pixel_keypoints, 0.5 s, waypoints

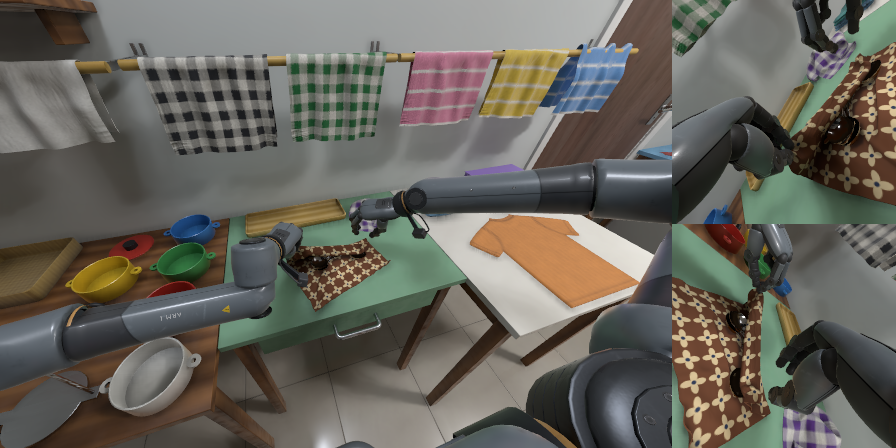R 85 22 663, -15 57 81, -95 -32 6, 28, tips 17 25 124, 26 69 125, 6 69 124, -13 40 66. L -120 72 616, -13 47 88, -29 83 -48, 0, tips 17 -44 121, 25 -58 125, 6 -54 123, -14 -43 56. Base. Head -17 40. Camera 1318, 0 -77 -64

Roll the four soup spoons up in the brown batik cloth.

R540471500537514500519505500t500500500i500500500m500500500r500500499 L453513485453541496456531494t502486494i499511496m500504497r500500500 B500500500
